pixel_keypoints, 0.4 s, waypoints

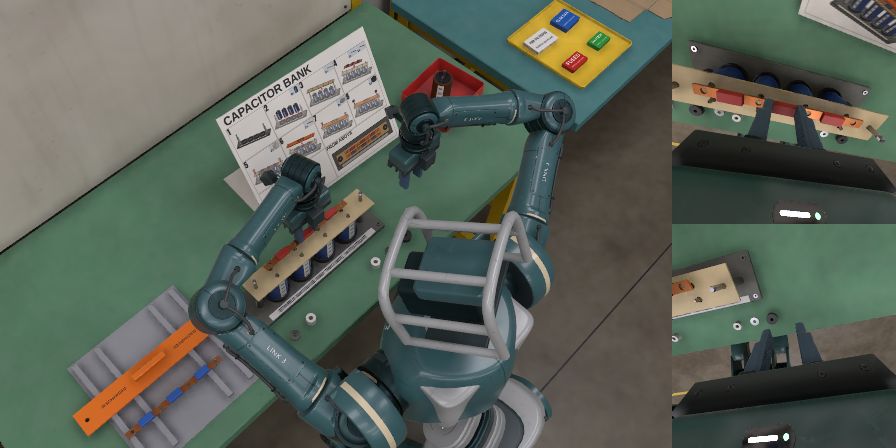R 162 -101 1493, 2 53 85, 70 -61 36, 33. L -64 14 1475, 1 53 85, 71 -60 37, 31. Base. Camera 1394, -1 -52 -85

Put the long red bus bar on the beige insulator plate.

R578377500565439500581418500 L467468509473510505466518513 B500500500
